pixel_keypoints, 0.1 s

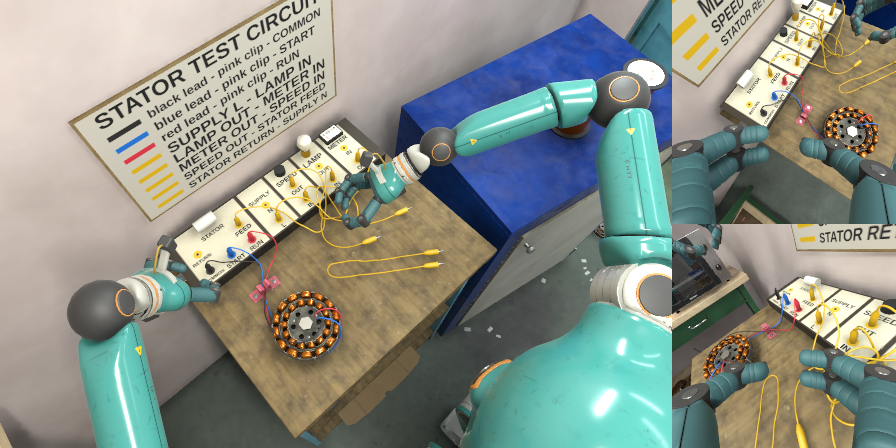R 8 -23 936, -78 52 35, -14 -69 71, 29, tips 0 -23 129, 12 22 131, -12 23 131. L -240 92 780, 17 -4 98, 94 31 -15, 29, tips 0 24 130, 12 -23 131, -12 -22 131. Base. Camera 942, -3 -46 -88

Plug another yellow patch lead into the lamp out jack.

R552427486516498506510472503t500500500i500500500m500501500 L320600500373588500344573501t500500500i500500500m500500500 B500500500
